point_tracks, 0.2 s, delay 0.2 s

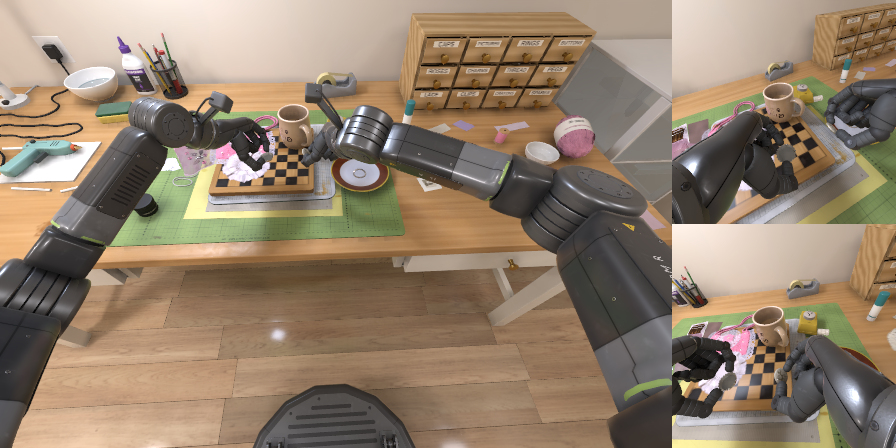R -66 -154 625, -66 36 66, 24 -73 64, 8, tips 18 29 106, 18 61 108, 6 43 69, -10 41 62, -21 39 56. L -157 -150 624, 50 52 69, -8 82 -56, 15, tips 17 -25 106, 17 -66 108, 6 -43 71, -10 -41 62, -21 -39 56. Camera 516, 1 -59 -80
0: (341.8, 123.8, 0.547)
1: (304.1, 158.8, 0.616)
2: (307.9, 151.9, 0.634)
3: (0.018, 0.029, 0.106)
4: (0.018, 0.061, 0.108)
5: (0.006, 0.043, 0.069)
6: (-0.010, 0.041, 0.062)
7: (-0.021, 0.039, 0.056)
10: (224.7, 115.4, 0.541)
11: (264.1, 162.6, 0.614)
12: (267.6, 152.0, 0.633)
13: (0.017, -0.025, 0.106)
14: (0.017, -0.066, 0.108)
15: (0.006, -0.043, 0.071)
16: (-0.010, -0.041, 0.062)
17: (-0.021, -0.039, 0.056)

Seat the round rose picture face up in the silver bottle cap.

0: (342.3, 124.2, 0.552)
1: (298.9, 154.8, 0.610)
2: (301.4, 148.1, 0.626)
3: (0.018, 0.030, 0.105)
4: (0.018, 0.058, 0.107)
5: (0.006, 0.043, 0.070)
7: (-0.021, 0.039, 0.057)
10: (236.7, 116.8, 0.544)
11: (276.3, 162.1, 0.617)
12: (279.1, 151.6, 0.636)
14: (0.017, -0.065, 0.107)
17: (-0.021, -0.039, 0.057)
